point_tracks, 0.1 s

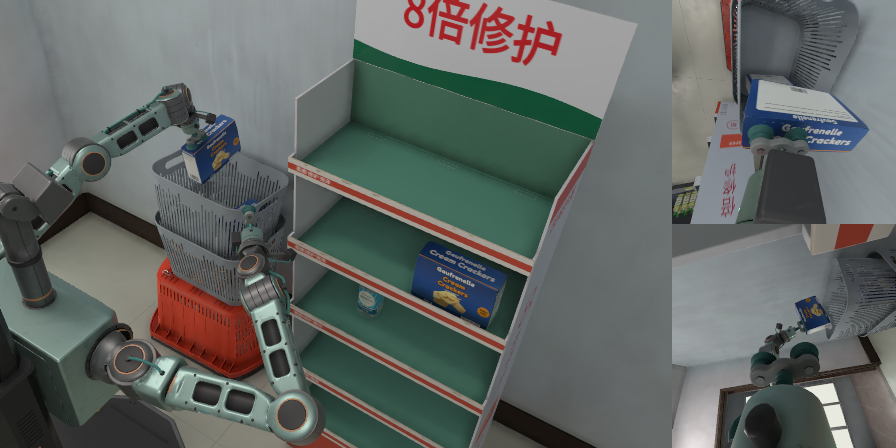R -207 -14 1573, -17 -65 74, -1 76 65, 40. L -411 -246 1953, 14 53 84, 54 -75 38, 0. Camera 1991, 5 -76 -65
0: (252.3, 250.9, 1.484)
1: (247.8, 207.4, 1.554)
2: (249.7, 226.4, 1.593)
10: (183.6, 113.6, 1.852)
11: (199.2, 138.2, 1.956)
12: (195.1, 142.9, 1.949)

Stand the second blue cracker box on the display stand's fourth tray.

0: (241.6, 242.2, 1.528)
1: (236.7, 200.2, 1.597)
2: (240.6, 218.6, 1.637)
10: (178.5, 114.5, 1.801)
11: (197.4, 139.9, 1.903)
12: (192.5, 144.5, 1.897)
